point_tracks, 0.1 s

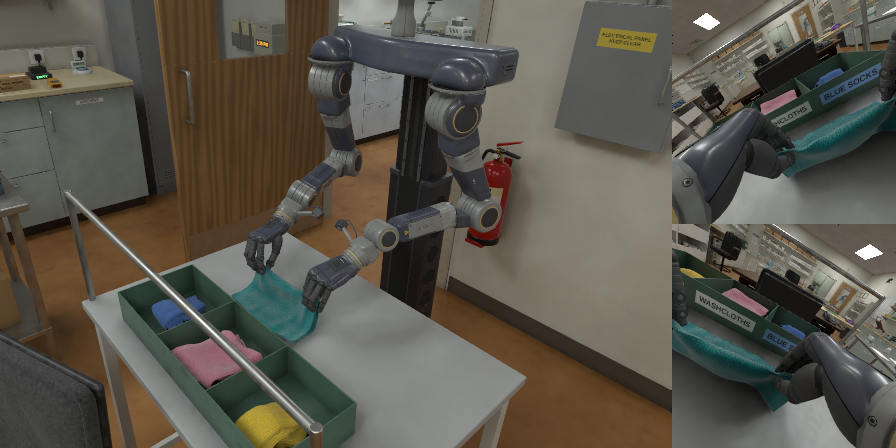R -192 119 1314, -16 99 7, -66 -5 -75, 2, tips 15 36 123, 20 53 125, 4 52 125, -12 55 121, -27 53 109. L -65 186 1196, -44 83 34, 67 5 74, 0, tips 16 -35 124, 23 -51 126, 2 -49 127, -13 -53 120, -27 -49 109. Base. Camera 794, 4 -89 -46
0: (268.9, 223.4, 1.306)
1: (265.4, 268.1, 1.322)
2: (259.0, 268.2, 1.306)
3: (0.015, 0.036, 0.123)
4: (0.020, 0.053, 0.125)
5: (0.004, 0.052, 0.125)
6: (-0.012, 0.055, 0.121)
7: (-0.027, 0.053, 0.109)
10: (329.4, 259.9, 1.156)
11: (310.8, 300.0, 1.204)
12: (304.8, 300.6, 1.189)
13: (0.016, -0.035, 0.124)
14: (0.023, -0.051, 0.126)
15: (0.002, -0.049, 0.127)
16: (-0.013, -0.053, 0.120)
17: (-0.027, -0.049, 0.109)
base: (0.000, 0.000, 0.000)

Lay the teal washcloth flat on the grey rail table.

0: (275.4, 226.0, 1.326)
1: (271.0, 270.1, 1.341)
2: (265.3, 270.1, 1.326)
3: (0.017, 0.051, 0.118)
4: (0.020, 0.043, 0.121)
5: (0.005, 0.048, 0.123)
10: (335.5, 262.1, 1.176)
11: (316.5, 301.8, 1.222)
12: (310.8, 302.2, 1.207)
13: (0.016, -0.053, 0.118)
14: (0.020, -0.039, 0.122)
15: (0.004, -0.042, 0.123)
